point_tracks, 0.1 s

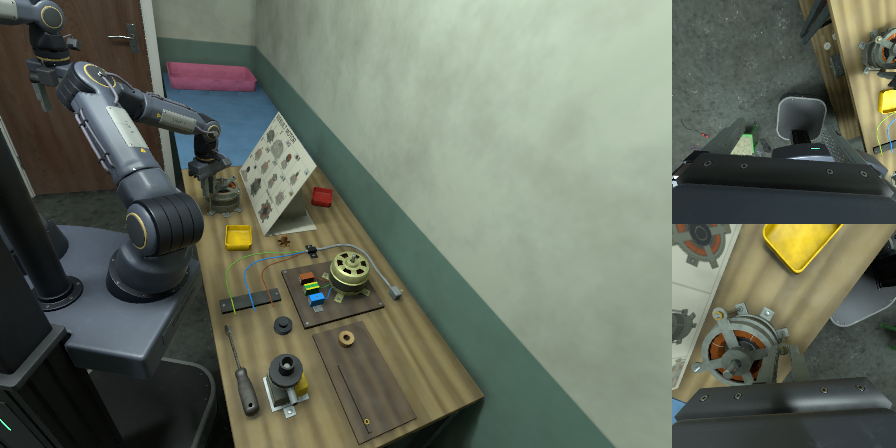R -423 -109 1138, -17 78 60, -48 47 -74, 17. L -696 -295 894, -18 77 61, 98 20 4, 110. Base. Camera 780, 18 -77 -61
0: (205.9, 158.1, 1.065)
1: (212.1, 188.1, 1.151)
2: (203.7, 192.5, 1.124)
10: (54.2, 61.5, 0.821)
11: (94.1, 115.3, 0.897)
12: (44.0, 105.0, 0.892)
base: (0.000, 0.000, 0.000)

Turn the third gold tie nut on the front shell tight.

0: (206.2, 158.3, 1.064)
1: (210.2, 187.5, 1.151)
2: (206.0, 193.4, 1.122)
10: (54.3, 61.4, 0.821)
11: (94.1, 115.2, 0.897)
12: (44.0, 104.9, 0.892)
